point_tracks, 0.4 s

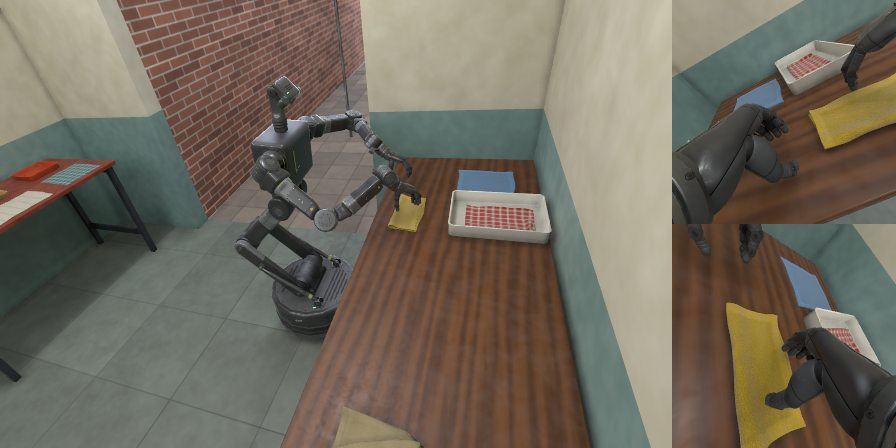R 314 -87 1634, 16 82 56, 86 -39 33, 74, tips 15 2 125, 21 91 126, 4 91 125, -13 92 122, -27 92 108. L 324 -234 1803, 26 92 29, -88 11 46, 48, tips 15 -15 124, 21 -78 125, 4 -79 125, -12 -79 122, -27 -81 110. Base. Camera 986, -13 -80 -58
0: (403.4, 180.3, 1.567)
1: (396.3, 207.7, 1.618)
2: (413.1, 199.9, 1.649)
3: (0.015, 0.002, 0.125)
4: (0.021, 0.091, 0.126)
5: (0.004, 0.091, 0.125)
6: (-0.013, 0.092, 0.122)
7: (-0.027, 0.092, 0.108)
10: (394.9, 152.2, 1.769)
11: (393.6, 177.0, 1.819)
12: (406.9, 174.6, 1.788)
13: (0.015, -0.015, 0.124)
14: (0.021, -0.078, 0.125)
15: (0.004, -0.079, 0.125)
16: (-0.012, -0.079, 0.122)
17: (-0.027, -0.081, 0.110)
base: (0.000, 0.000, 0.000)

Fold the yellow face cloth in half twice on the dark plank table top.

0: (402.9, 181.7, 1.596)
1: (397.1, 209.6, 1.639)
2: (411.7, 200.1, 1.685)
3: (0.015, 0.000, 0.125)
4: (0.021, 0.093, 0.126)
5: (0.004, 0.094, 0.125)
6: (-0.013, 0.094, 0.122)
7: (-0.028, 0.095, 0.107)
10: (379.0, 153.8, 1.830)
11: (381.3, 178.2, 1.864)
12: (393.1, 174.1, 1.829)
13: (0.016, -0.015, 0.124)
16: (-0.013, -0.079, 0.122)
